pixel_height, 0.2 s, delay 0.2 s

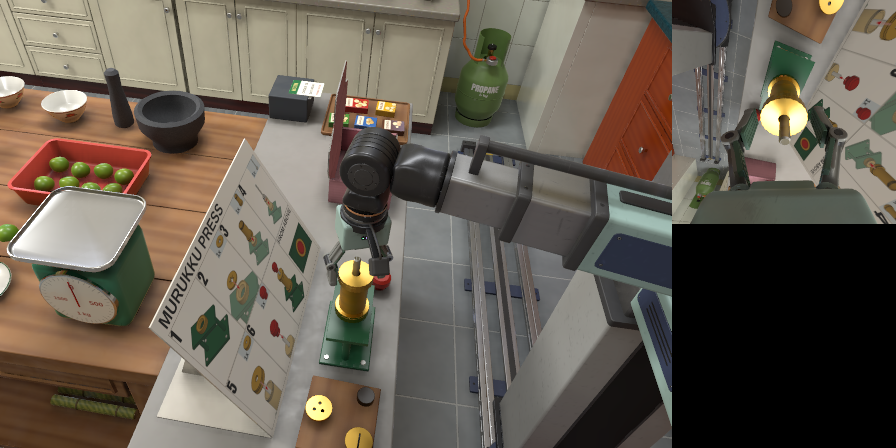R 69 646 550, 0 100 0, -97 0 -24, 68. Base. Camera 826, 4 70 72, 100 -5 0

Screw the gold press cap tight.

R355272180500362500500 B500500500
